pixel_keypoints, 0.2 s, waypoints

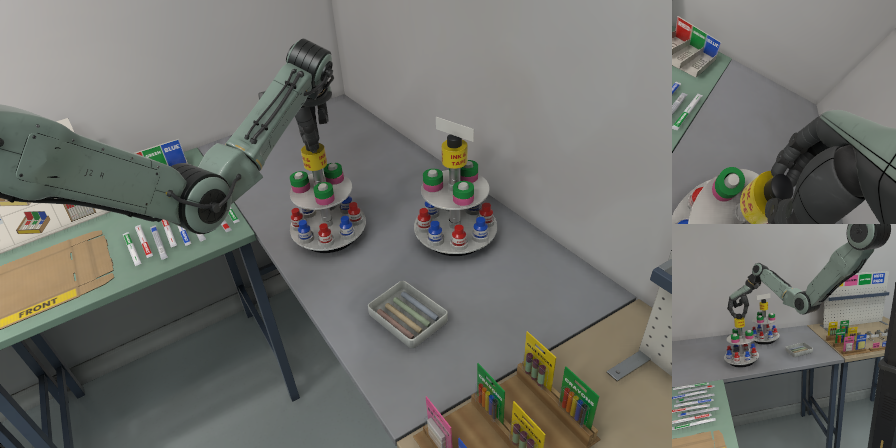R -57 -193 1239, 13 78 62, -15 -60 79, 24, tips 19 34 148, 31 77 150, 8 77 150, -13 49 72. Base. Camera 893, -14 -77 -62

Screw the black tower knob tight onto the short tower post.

R466303500474379505476370495t502511497i499494499m500495498r500501497 B500500500
